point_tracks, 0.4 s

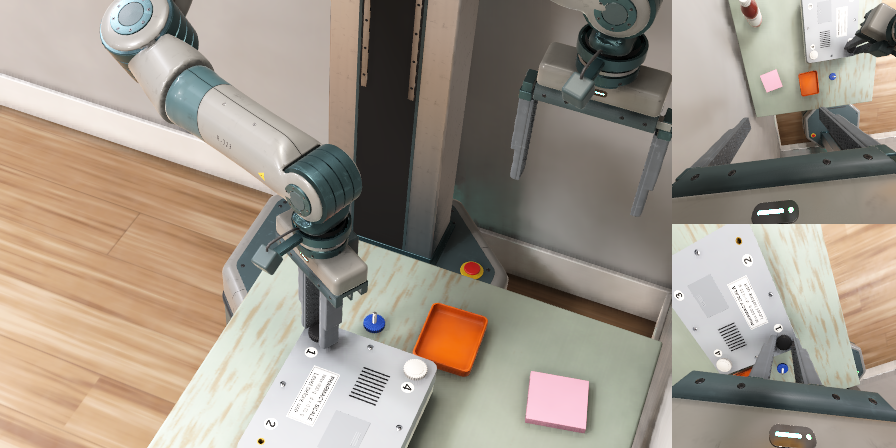R -21 132 1434, -2 69 73, -57 -60 55, 29. L 273 -46 1262, -2 69 73, -91 -31 27, 128. Camera 1212, 2 -69 -73
0: (319.7, 264.4, 1.347)
1: (329.7, 338.8, 1.421)
2: (308.1, 313.8, 1.448)
10: (597.3, 101.2, 1.175)
11: (514.4, 163.4, 1.282)
12: (642.0, 202.4, 1.243)

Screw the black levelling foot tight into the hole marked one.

0: (319.6, 264.4, 1.347)
1: (320.1, 340.0, 1.419)
2: (317.3, 312.4, 1.450)
10: (597.3, 101.0, 1.175)
11: (514.5, 163.4, 1.282)
12: (642.1, 202.2, 1.243)
